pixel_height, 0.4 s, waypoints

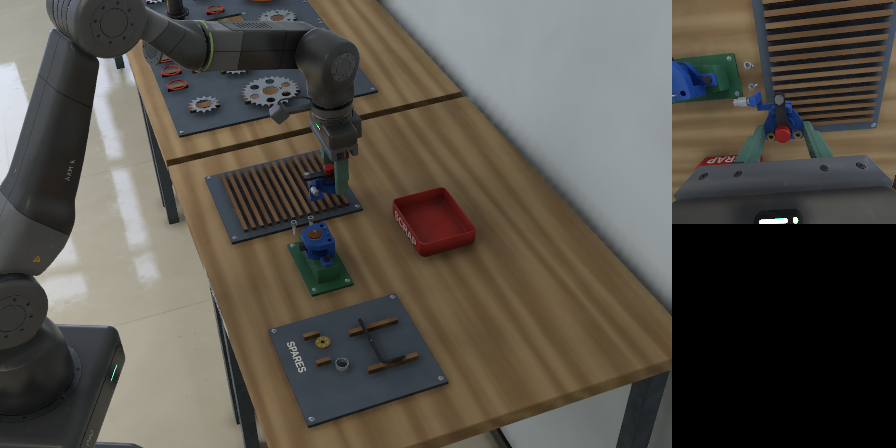R -41 882 1204, 0 100 -1, -33 1 94, 53. Base. Camera 941, -3 63 77, 100 5 0

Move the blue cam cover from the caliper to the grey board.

R340181024501500500490 B500500500
